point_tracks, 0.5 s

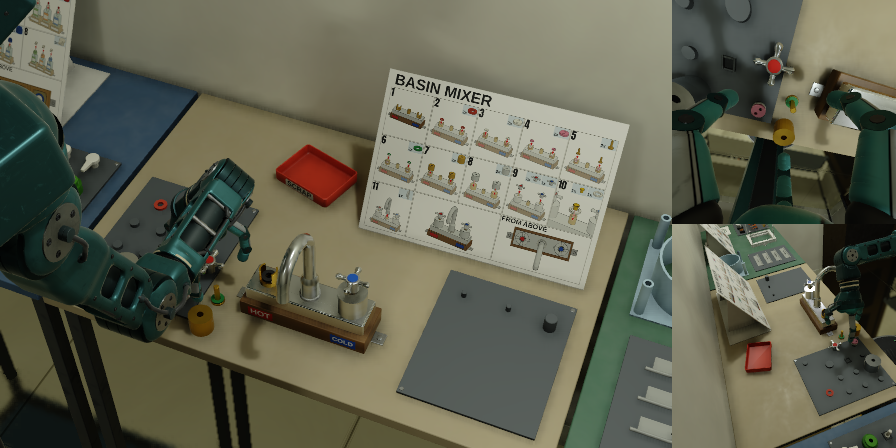R -219 69 1711, -1 68 73, 79 45 -41, 112, tips 0 -67 153, 55 32 153, -54 31 153. Base. Camera 1383, 0 -68 -73
0: (198.3, 215.0, 1.624)
1: (176.4, 246.2, 1.739)
2: (234.5, 282.6, 1.684)
3: (0.000, -0.067, 0.153)
4: (0.055, 0.032, 0.153)
5: (-0.054, 0.031, 0.153)
base: (0.000, 0.000, 0.000)

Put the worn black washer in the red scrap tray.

0: (220.8, 212.0, 1.616)
1: (203.3, 250.0, 1.721)
2: (249.7, 273.0, 1.686)
3: (0.000, -0.052, 0.153)
4: (0.036, 0.021, 0.149)
5: (-0.036, 0.020, 0.148)
